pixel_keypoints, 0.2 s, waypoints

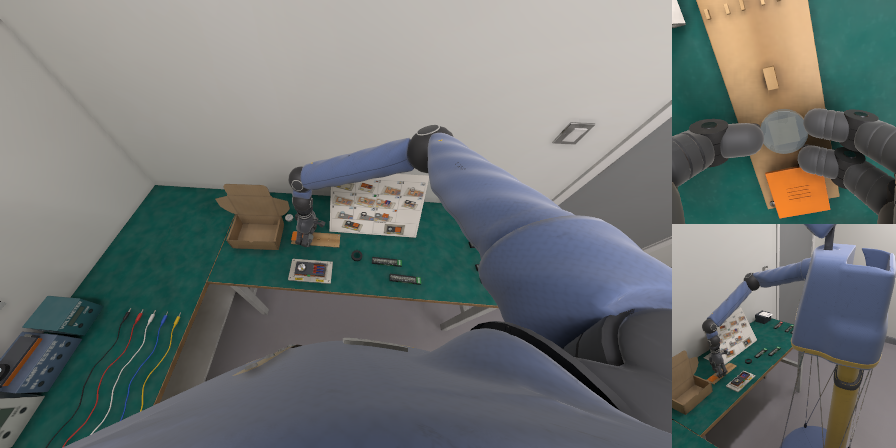R -127 63 1073, 0 57 82, -36 77 -53, 26, tips 0 -26 159, 15 23 160, -15 22 160. Base. Head -5 55. Camera 934, 0 -57 -82

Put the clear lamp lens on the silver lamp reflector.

R469495477474513476471521483t500502499i500498499m500498499 B500500500
